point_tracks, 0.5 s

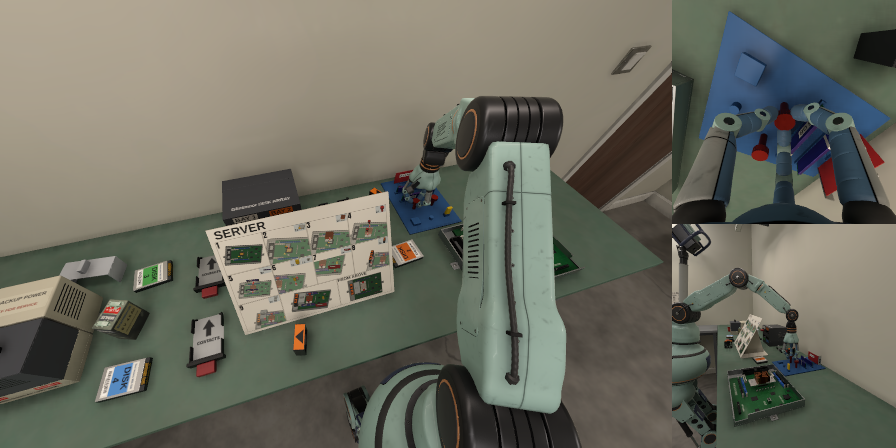R 284 -82 880, 0 61 79, -28 -76 59, 19, tips 0 -16 146, 16 9 146, -15 9 146. Base. Camera 695, 0 -61 -79
0: (425.4, 173.5, 0.785)
1: (418.4, 203.6, 0.869)
2: (413.2, 195.8, 0.891)
3: (0.000, -0.016, 0.146)
4: (0.016, 0.009, 0.146)
5: (-0.015, 0.009, 0.146)
base: (0.000, 0.000, 0.000)

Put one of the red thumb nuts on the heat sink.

0: (439.1, 164.5, 0.729)
1: (429.7, 196.1, 0.817)
2: (424.9, 191.3, 0.831)
3: (0.000, -0.004, 0.140)
4: (0.000, 0.000, 0.137)
5: (0.001, 0.000, 0.137)
